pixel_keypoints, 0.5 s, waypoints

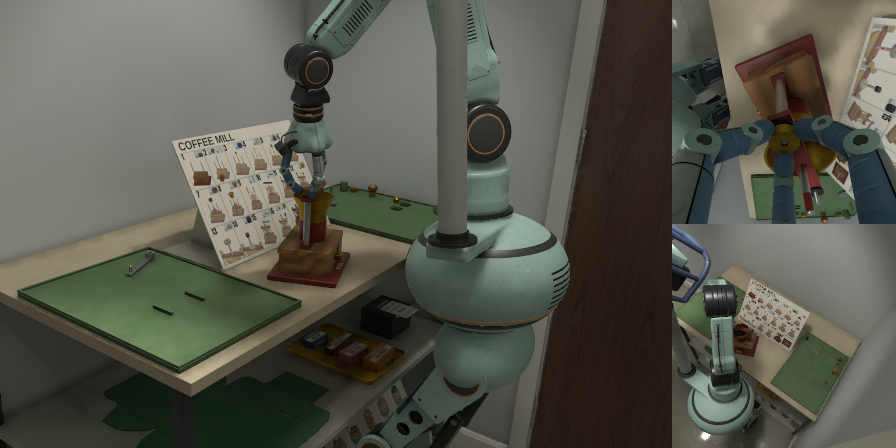R -57 -74 1347, -2 88 47, -47 -42 78, 21, tips 0 -18 146, 16 9 146, -17 9 147. Base. Camera 563, 6 -95 -32

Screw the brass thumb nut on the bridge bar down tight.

R471363501468448505475442497t500508497i490498496m511492494 B500500500
